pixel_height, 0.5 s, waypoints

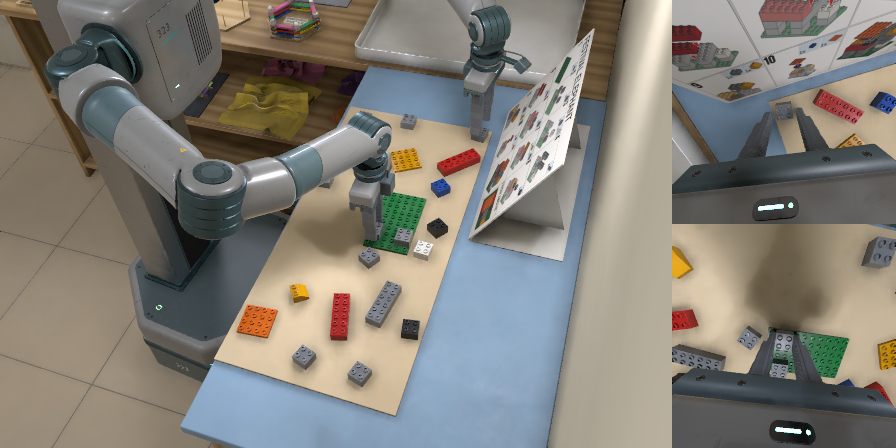R -12 1107 938, 0 100 0, 33 0 94, 30. L 246 1092 1227, 0 100 0, -49 0 -87, 46. Camera 1142, -6 76 65, 100 8 0

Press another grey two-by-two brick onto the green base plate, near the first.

R374229027500501500470 L479122050500500500500
